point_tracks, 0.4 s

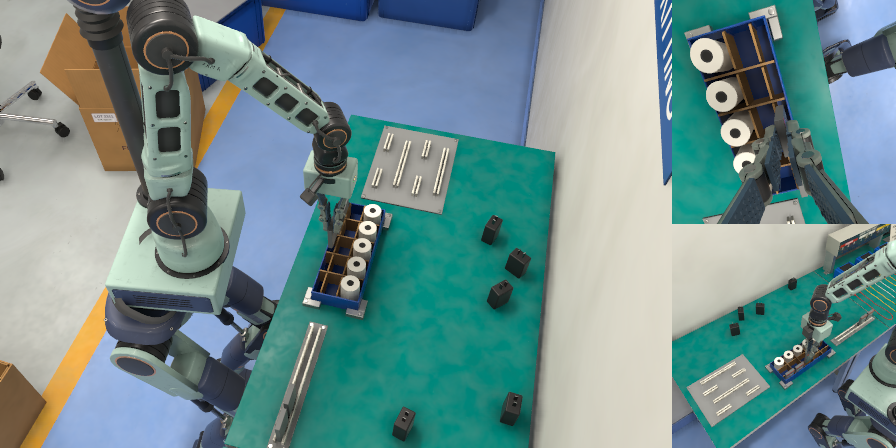R -8 -3 1379, 1 62 79, -97 -20 17, 9. Base. Camera 2000, 0 -62 -79
0: (330.1, 184.3, 1.285)
1: (337.6, 222.8, 1.377)
2: (324.7, 220.1, 1.382)
base: (0.000, 0.000, 0.000)

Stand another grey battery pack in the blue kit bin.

0: (330.8, 193.0, 1.305)
1: (335.7, 229.9, 1.398)
2: (326.8, 228.0, 1.401)
